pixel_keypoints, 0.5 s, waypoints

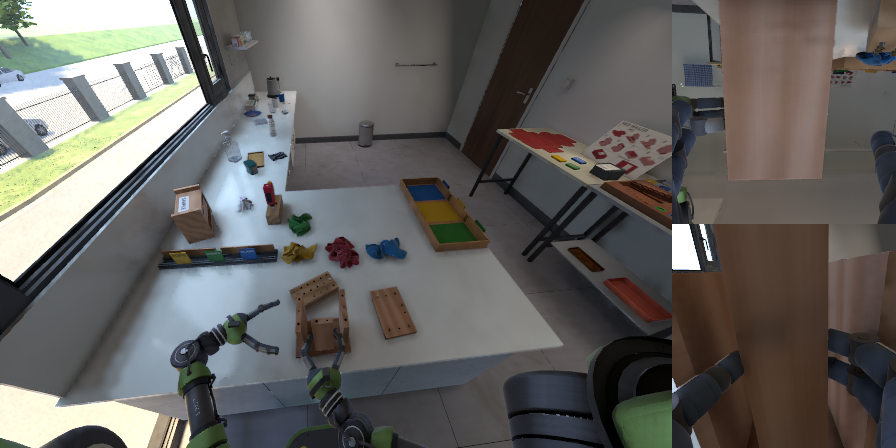R -39 337 675, -7 -70 71, 100 -5 5, 53, tips 0 -35 144, 12 35 146, -12 35 146. L -197 326 720, 97 2 23, -14 -72 67, 126, tips 0 75 145, 12 -75 146, -12 -74 146. Base. Head -6 43. Camera 1688, 0 -73 -69

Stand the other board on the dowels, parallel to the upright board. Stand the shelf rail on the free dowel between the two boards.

R488738514477667512496666511t500537487i500466489m500467489 L398654500t500500500i500500500m500500500 B500500500
